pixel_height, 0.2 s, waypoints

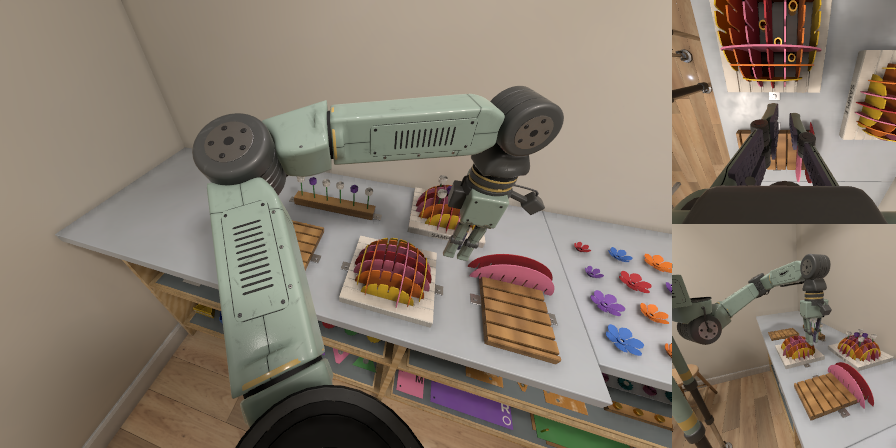R 236 387 337, 0 100 0, 30 0 95, 14. Base. Camera 514, 0 70 72, 100 0 0

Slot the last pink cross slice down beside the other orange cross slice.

R486247127500500500500 B500500500
